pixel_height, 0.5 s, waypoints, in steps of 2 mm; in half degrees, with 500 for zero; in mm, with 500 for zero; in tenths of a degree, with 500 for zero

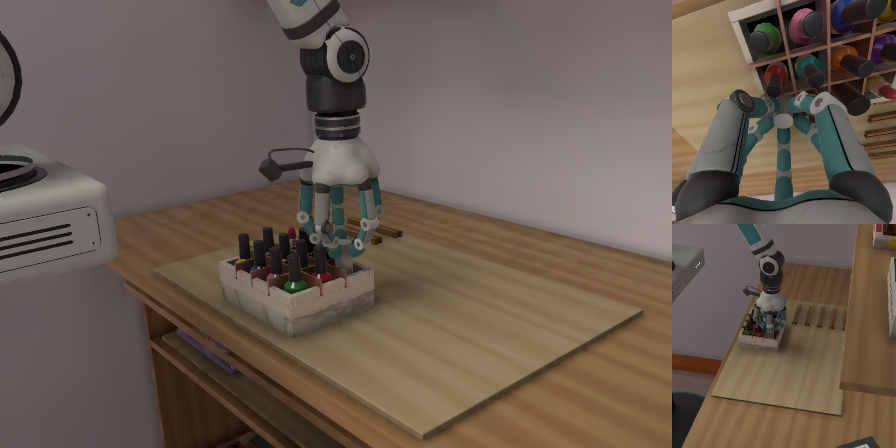R -4 306 888, 0 100 0, 49 0 87, 26, tips 0 -22 146, 20 -7 146, 13 16 146, -12 16 146, -20 -6 147. Base. Camera 1270, -1 30 95, 100 5 0

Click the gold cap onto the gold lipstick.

R321216497500498500506t500498501i503499501m502503500r498502500l497499500 B500500500
